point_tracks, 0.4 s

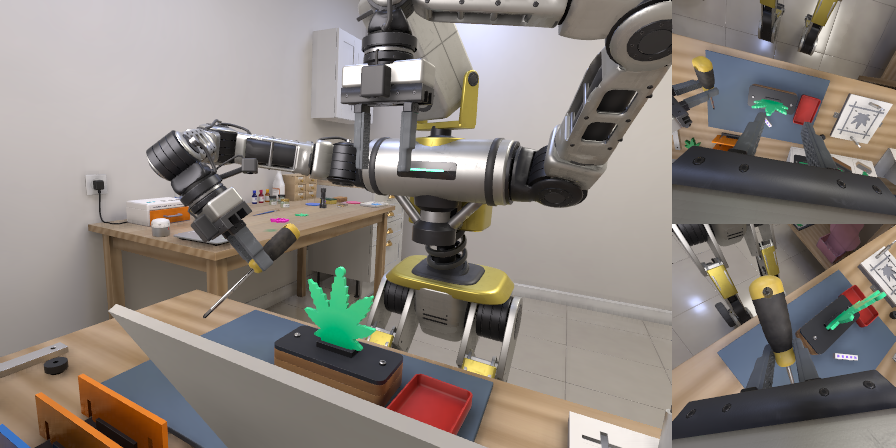R -122 62 623, 59 79 17, 49 -18 -86, 26. L 63 -84 517, -3 98 18, 86 12 -50, 50. Base. Camera 314, 3 -98 -18
0: (211.0, 202.0, 0.602)
1: (254.7, 262.9, 0.643)
2: (263.9, 260.2, 0.603)
10: (387.1, 65.1, 0.495)
11: (407.1, 161.4, 0.499)
12: (358.6, 159.2, 0.535)
base: (0.000, 0.000, 0.000)

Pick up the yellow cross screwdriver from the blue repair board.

0: (204.6, 200.4, 0.608)
1: (262.8, 250.7, 0.626)
2: (263.7, 249.2, 0.607)
10: (387.2, 65.1, 0.495)
11: (407.0, 161.3, 0.499)
12: (358.5, 159.1, 0.534)
